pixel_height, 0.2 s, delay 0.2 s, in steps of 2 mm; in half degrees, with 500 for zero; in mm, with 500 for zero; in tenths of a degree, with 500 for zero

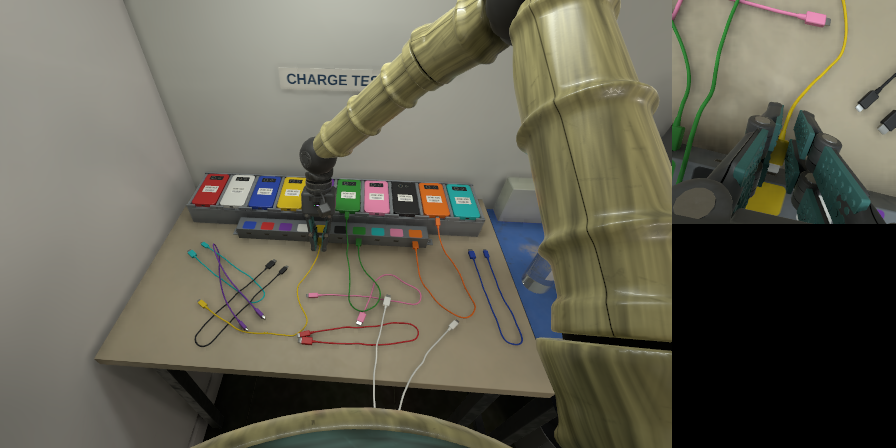R -43 638 580, -1 96 -27, -100 1 7, 14. Base. Camera 1495, 0 70 71, 100 0 0

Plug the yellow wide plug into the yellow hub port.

R319241423500500500486 B500500500
